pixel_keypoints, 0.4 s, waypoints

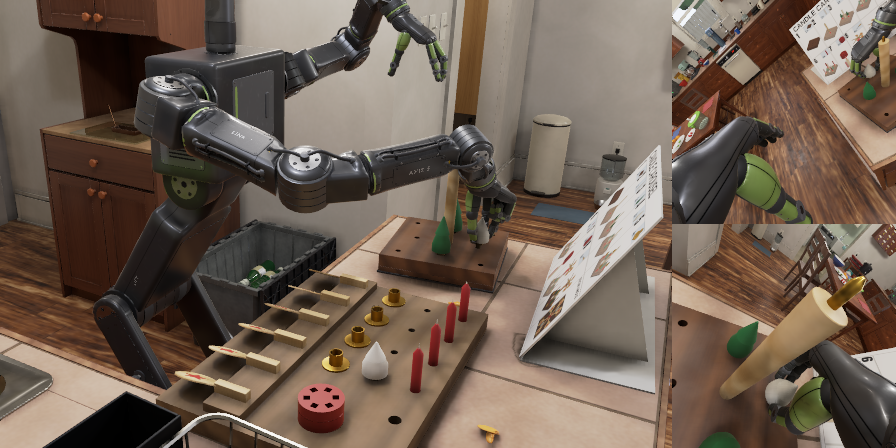R 285 18 1304, -3 92 38, 67 -26 69, 28, tips 14 24 124, 23 67 125, 6 67 125, -10 43 56, -22 42 51. L 187 -355 1566, -3 93 37, -91 -18 37, 96, tips 15 12 123, 21 -106 124, 4 -106 125, -13 -107 122, -28 -104 102. Base. Camera 563, 3 -93 -37

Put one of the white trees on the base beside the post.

R649428501638519505647512497t502520494i499490497m500491497r500500500l501499501 L582196500 B500500500
